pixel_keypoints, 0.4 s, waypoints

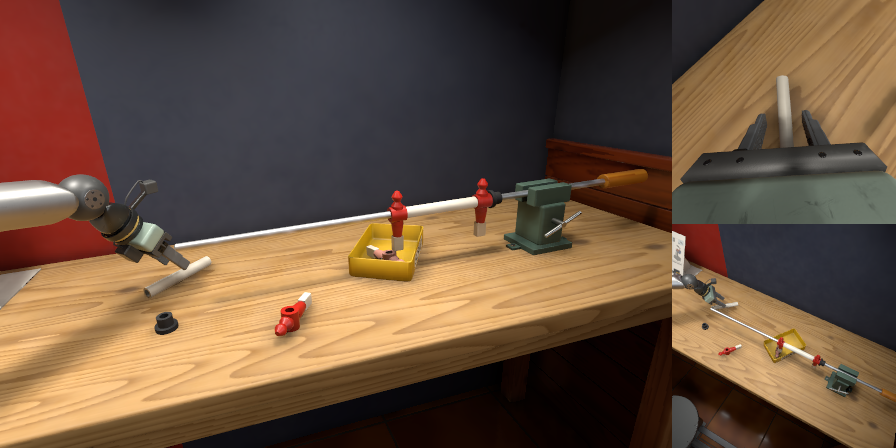R -341 78 817, 36 54 76, 86 12 -49, 50. Base. Camera 383, -7 -94 -35

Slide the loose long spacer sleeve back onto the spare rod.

R310524541339562535361571537 B500500500
